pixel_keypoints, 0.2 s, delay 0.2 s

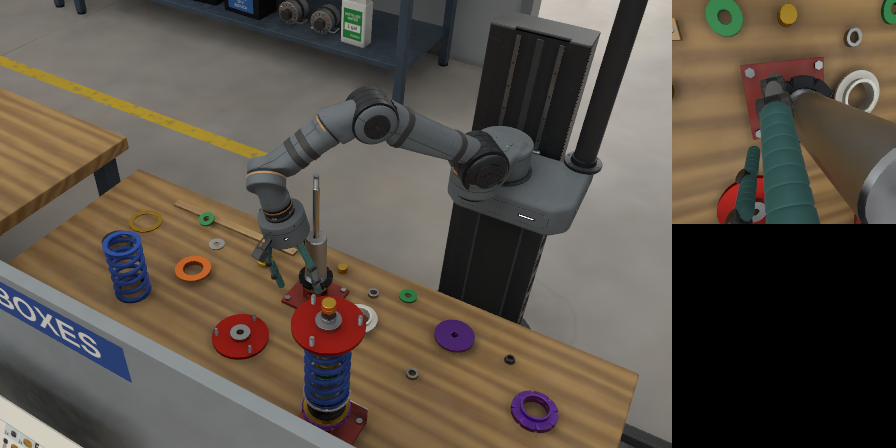R -73 120 1533, 21 72 66, 97 -26 -3, 91. Base. Camera 1159, 2 -76 -65

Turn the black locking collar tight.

R460504521453561527487578491 B500500500
